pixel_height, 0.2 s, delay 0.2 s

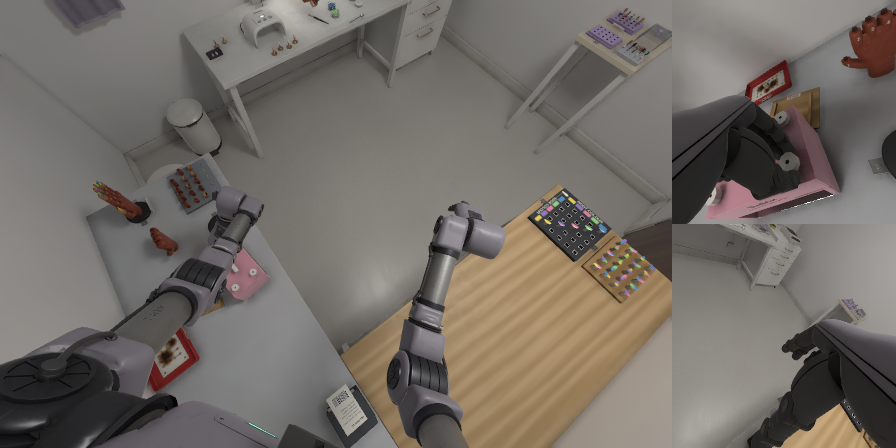R 337 737 279, 0 100 0, 38 0 93, 96, tips 15 -12 123, 26 105 124, 5 106 125, -16 106 122, -40 102 103. L -390 917 283, 0 100 0, 58 0 81, 21, tips 15 -27 125, 22 -62 126, 5 -63 125, -11 -40 66, -27 -38 59. Base. Camera 1052, 0 93 36, 100 0 0

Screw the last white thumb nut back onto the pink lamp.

R449226315 L226242134500500500496t500500499i500504499m500507500r500499499l500500500 B500500500
